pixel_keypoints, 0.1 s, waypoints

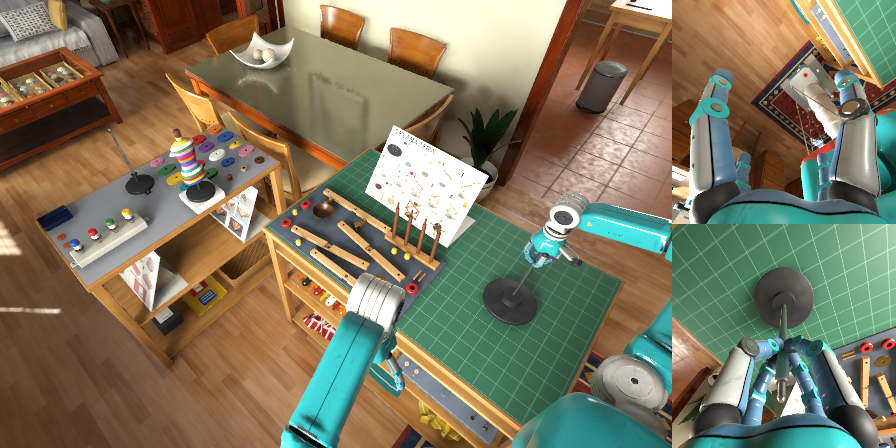R 573 105 1075, 3 65 76, -91 -30 29, 6, tips 0 -10 123, 8 0 123, 0 9 123, -11 0 123. L 63 253 711, 2 65 76, 68 -57 47, 126, tips 0 73 123, 73 0 123, 0 -73 123, -73 0 123. Base. Camera 1133, -2 -65 -76

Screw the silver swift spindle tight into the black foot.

R715514500700554501695552499t500503498i497500498m500496498r505500497 L535656500 B500500500
